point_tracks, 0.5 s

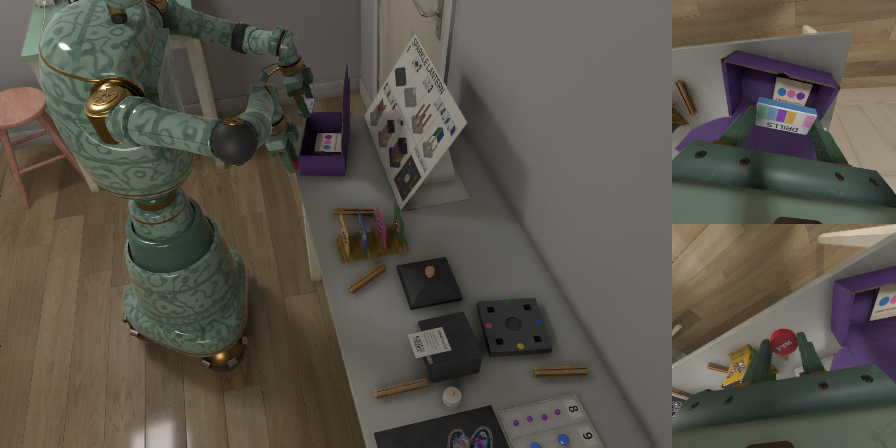R -116 -163 1586, 30 66 68, 9 -73 67, 36. L -83 -349 1739, 30 67 68, 10 -73 68, 72. Base. Camera 1986, -4 -68 -73
0: (275.5, 127.7, 1.504)
1: (290.5, 169.3, 1.567)
2: (293.3, 155.5, 1.605)
10: (292.6, 69.8, 1.657)
11: (308.7, 95.2, 1.770)
12: (304.7, 113.8, 1.708)
base: (0.000, 0.000, 0.000)

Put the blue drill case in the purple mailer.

0: (275.4, 128.0, 1.503)
1: (290.5, 169.1, 1.568)
2: (293.1, 156.1, 1.603)
10: (292.5, 70.0, 1.656)
11: (308.5, 95.9, 1.766)
12: (304.8, 113.3, 1.709)
base: (-0.001, 0.021, 0.004)
